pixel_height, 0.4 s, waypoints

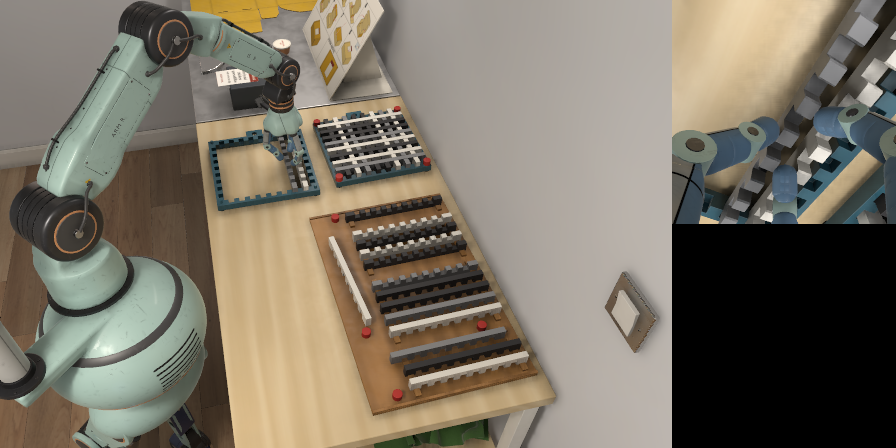R -131 1032 1241, 0 100 1, 98 0 22, 33, tips 0 -12 147, 25 16 147, -27 17 147. Base. Camera 1073, 0 72 69, 100 0 0

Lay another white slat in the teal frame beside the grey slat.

R286148065500503500503t500500500i503501500m499500500 B500500500
